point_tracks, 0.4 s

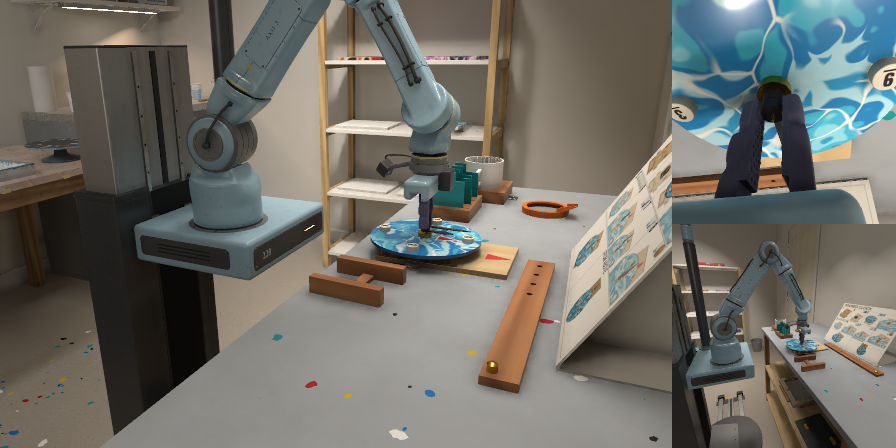R 166 -9 1011, 1 95 30, 42 -28 86, 14. Base. Camera 364, -1 -95 -30
0: (428.3, 152.7, 0.974)
1: (423.2, 220.6, 0.996)
2: (428.5, 215.5, 1.025)
base: (0.000, 0.000, 0.000)

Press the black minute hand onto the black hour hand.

0: (428.6, 151.3, 0.973)
1: (424.6, 218.2, 1.001)
2: (427.7, 215.2, 1.018)
